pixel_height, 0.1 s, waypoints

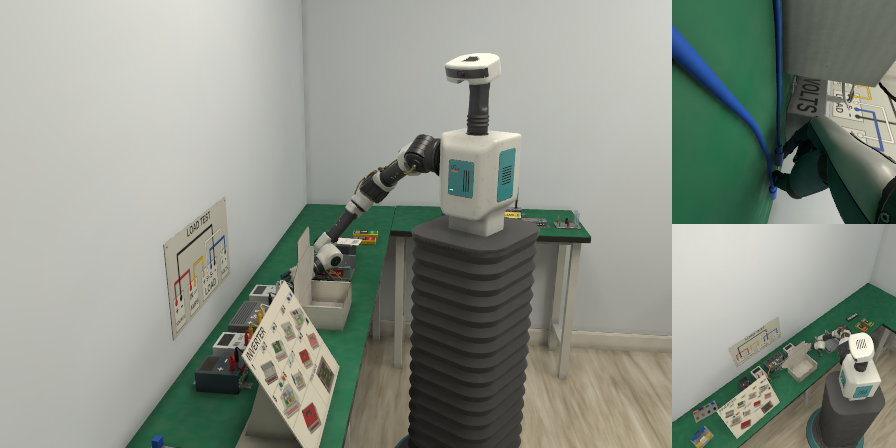R -211 909 2107, -80 55 25, -32 -5 -95, 8, tips 14 30 125, 16 63 126, 7 44 74, -10 41 66, -21 40 59. Base. Camera 920, 0 30 96, 100 1 0

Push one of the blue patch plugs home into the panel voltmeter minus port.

R285290011501501501499t501500500i500500500m500499500r500500500l500500500 B501500500
